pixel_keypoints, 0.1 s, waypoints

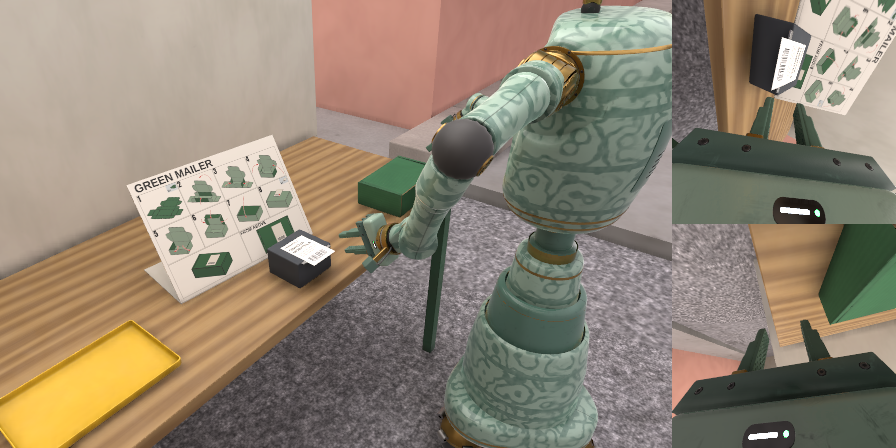R 336 -272 1692, -61 48 63, -50 39 -77, 45. L 28 43 1157, -67 7 74, -37 -90 -24, 29. Base. Camera 764, -2 -85 -53

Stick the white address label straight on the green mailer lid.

R622351500598378500592386500 L542536478500521477506549479 B500500500
